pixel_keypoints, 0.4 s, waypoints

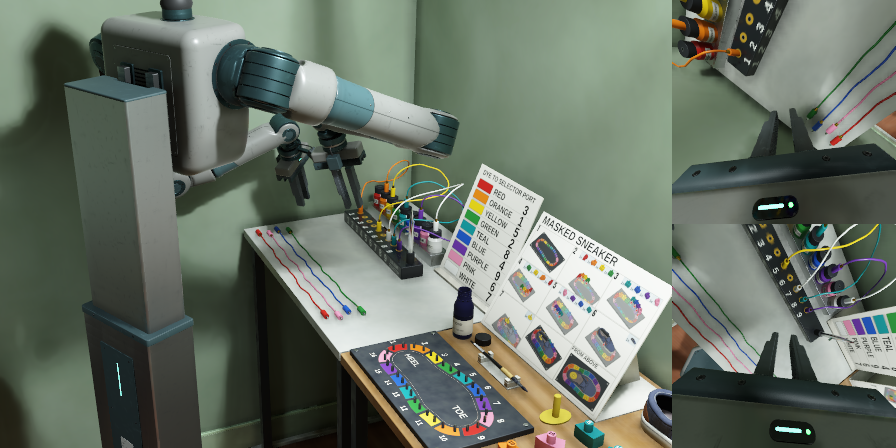R 46 -56 2196, 28 84 46, 91 -9 -40, 21. L -98 -75 2464, 17 72 67, -41 67 -62, 21. Base. Camera 1813, -1 -92 -39

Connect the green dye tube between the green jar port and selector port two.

R512466474512538451529534457 L459430493455475500465465498 B500500500
